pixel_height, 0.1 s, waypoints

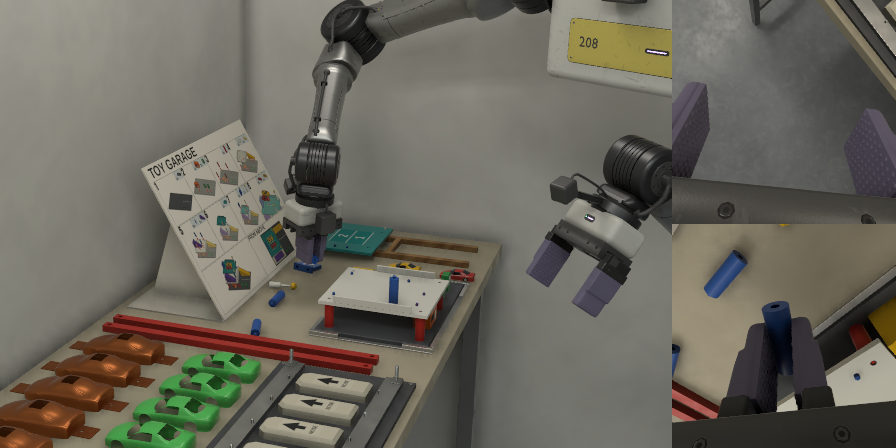R -36 628 1733, -7 99 9, 80 0 61, 14. L 291 463 1170, -53 82 -21, -36 0 93, 94. Base. Camera 724, 1 31 95, 100 -2 0

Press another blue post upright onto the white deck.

R314249112470498476486 L564286261501500499500 B500500500
